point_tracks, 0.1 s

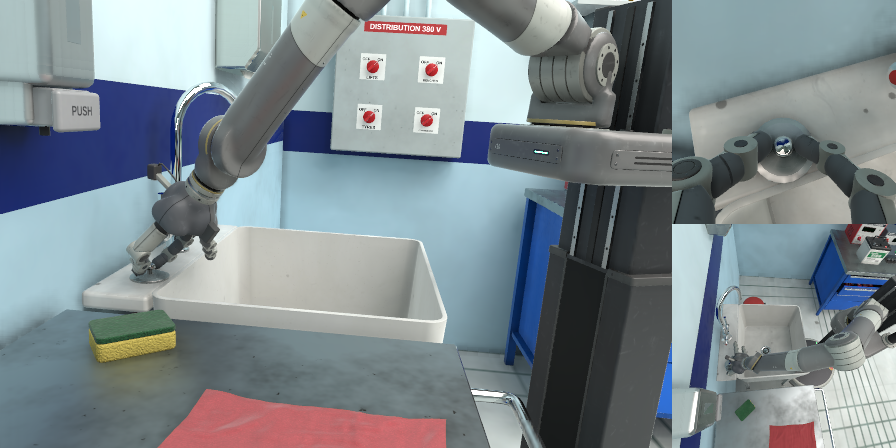R -328 67 918, -60 68 42, 42 -17 89, 20, tips 0 -23 176, 30 125 157, 0 20 178, -30 125 157. Camera 620, 6 -98 -21
0: (183.4, 214.5, 0.868)
1: (142.4, 263.5, 0.900)
2: (159.0, 258.3, 0.936)
3: (0.000, -0.023, 0.176)
4: (0.030, 0.125, 0.157)
5: (0.000, 0.020, 0.178)
6: (-0.030, 0.125, 0.157)

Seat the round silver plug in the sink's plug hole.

0: (183.4, 214.5, 0.868)
1: (146.1, 262.3, 0.908)
2: (155.5, 259.3, 0.928)
3: (0.000, -0.018, 0.174)
4: (0.030, 0.123, 0.159)
5: (0.000, 0.012, 0.176)
6: (-0.030, 0.123, 0.159)
